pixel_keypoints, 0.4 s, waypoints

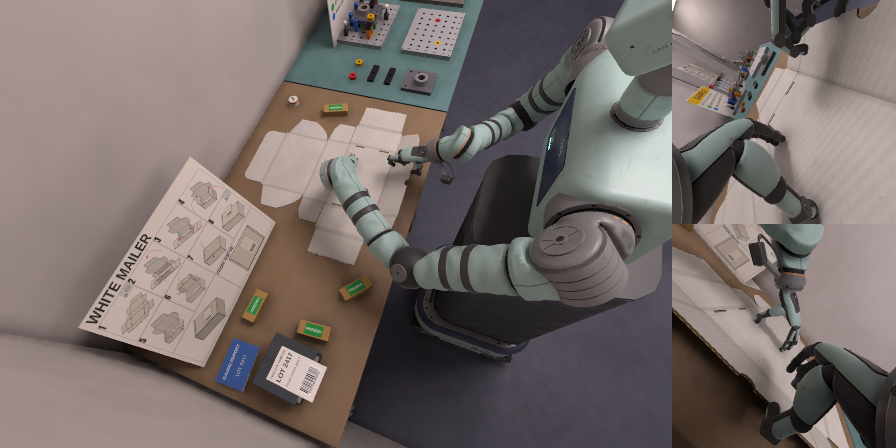R 191 -157 1017, -14 35 93, -93 -36 -1, 30, tips 13 10 91, 13 68 92, 5 37 63. L 36 -142 1055, -8 35 93, -33 87 -35, 81, tips 12 9 102, 18 -85 105, 4 -90 106. Base. Camera 896, -12 -44 -89

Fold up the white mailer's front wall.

R573376489566415490553407490t500502499i500500500m500500500 L517401512507450511516415508t505498501i506513503m500500500 B501499500
